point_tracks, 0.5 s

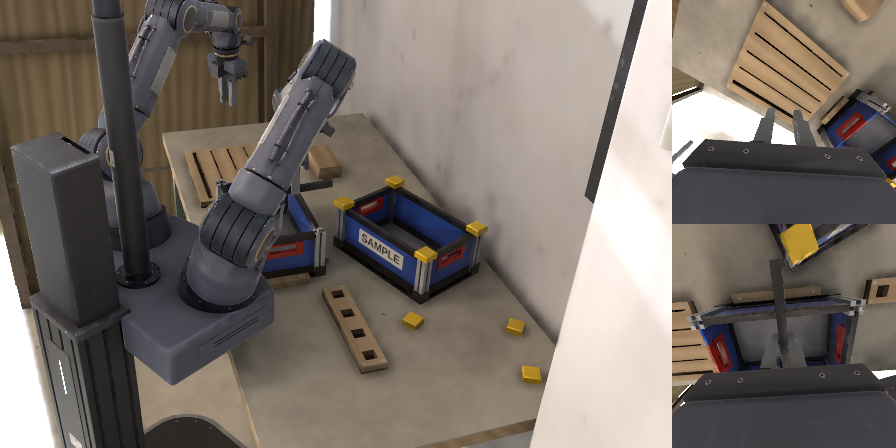R -101 -89 1850, 0 84 55, 31 52 -79, 11. L -293 -340 2092, -4 84 54, 73 40 -55, 26. Base. Camera 1086, 4 -84 -54
0: (291.7, 141.7, 1.784)
1: (291.5, 183.1, 1.863)
2: (295.0, 189.3, 1.838)
10: (226.0, 56.3, 2.027)
11: (233.1, 100.9, 2.080)
12: (222.0, 95.7, 2.105)
base: (0.000, 0.000, 0.000)

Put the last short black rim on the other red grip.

0: (255.8, 128.0, 1.859)
1: (258.2, 169.1, 1.934)
2: (260.0, 172.8, 1.918)
10: (226.0, 56.3, 2.027)
11: (233.0, 100.9, 2.080)
12: (222.0, 95.8, 2.105)
